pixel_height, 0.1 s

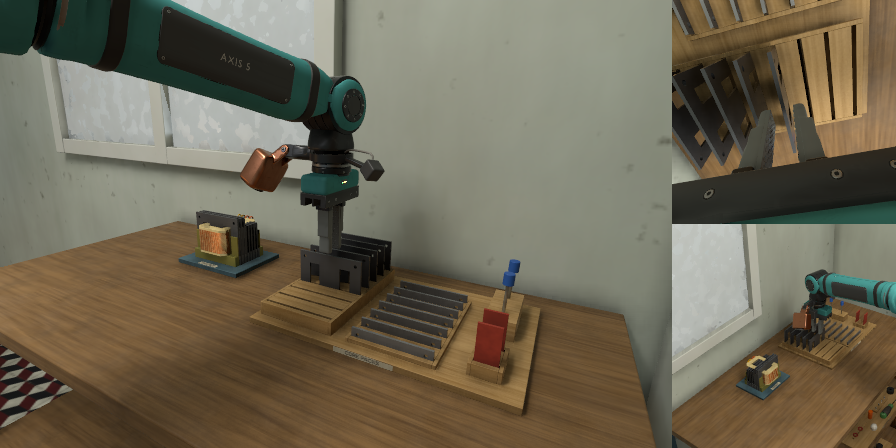R -6 212 643, 0 100 0, -50 0 -87, 20. Camera 324, 0 27 96, 100 -1 0

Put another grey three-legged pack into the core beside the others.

R330248102
